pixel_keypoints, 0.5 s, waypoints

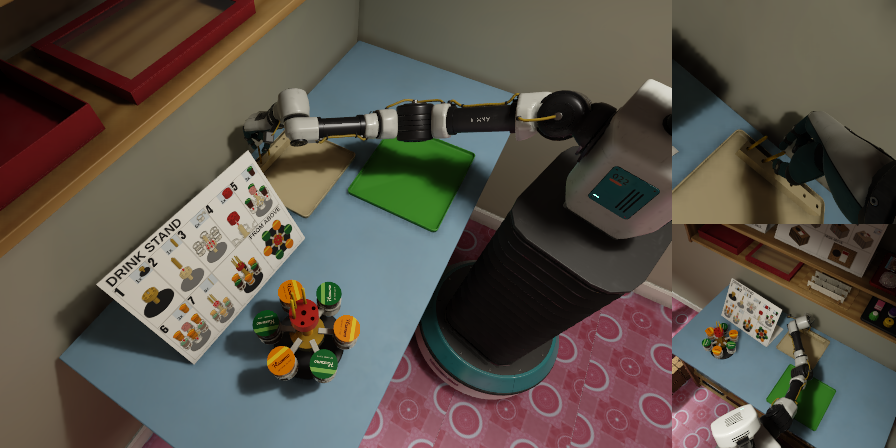R -225 -224 1135, -9 50 86, -92 -38 12, 7, tips 15 31 124, 15 63 126, 6 44 75, -10 40 66, -21 39 59. Base. Camera 1745, 0 -54 -84

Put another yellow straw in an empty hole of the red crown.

R419342503426388503420384502t500500500i500500500m500500499r500500500l500500500 B500500500
